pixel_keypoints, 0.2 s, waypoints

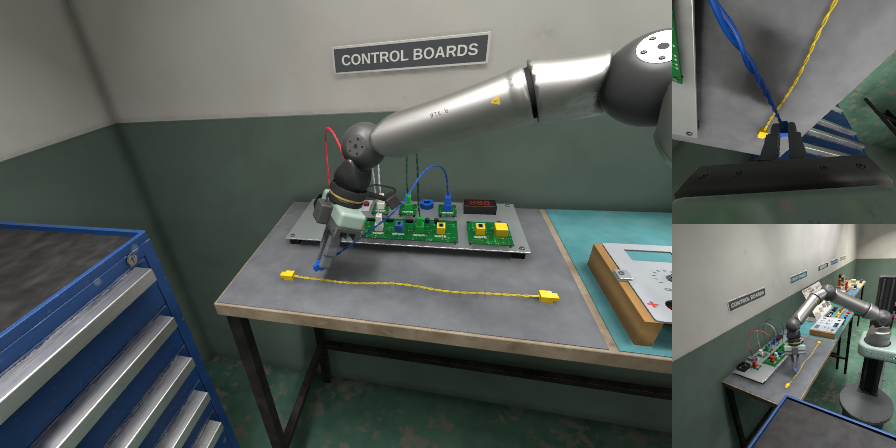R -22 66 656, -31 88 37, 29 46 -84, 11. Base. Camera 438, -10 -86 -49

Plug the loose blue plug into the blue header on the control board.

R509454490487536485490544498 B500500500
